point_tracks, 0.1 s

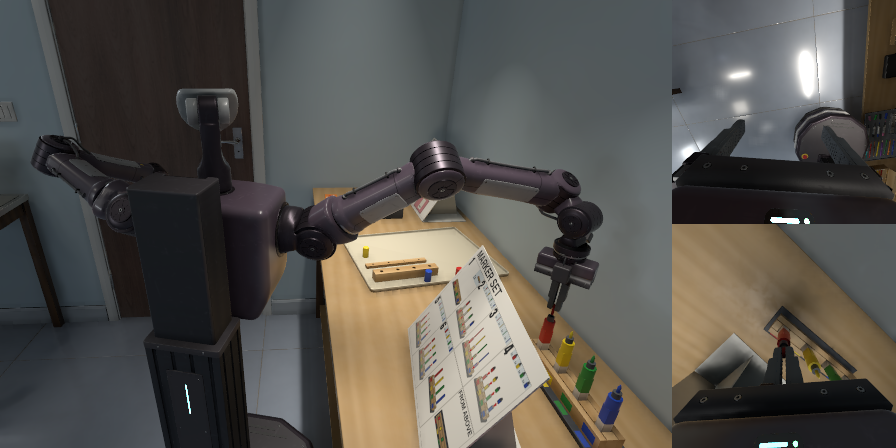R 496 181 939, -3 91 41, 75 29 -59, 5. L -591 101 1446, -2 91 41, 99 9 -14, 110. Base. Camera 706, 2 -91 -41
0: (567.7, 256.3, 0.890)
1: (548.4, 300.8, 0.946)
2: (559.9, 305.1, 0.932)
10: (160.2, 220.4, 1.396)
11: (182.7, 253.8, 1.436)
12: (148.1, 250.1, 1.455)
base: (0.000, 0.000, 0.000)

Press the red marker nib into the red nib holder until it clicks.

0: (567.0, 258.0, 0.892)
1: (548.8, 302.7, 0.947)
2: (558.2, 306.2, 0.935)
10: (160.2, 220.5, 1.396)
11: (182.7, 253.8, 1.436)
12: (148.1, 250.1, 1.455)
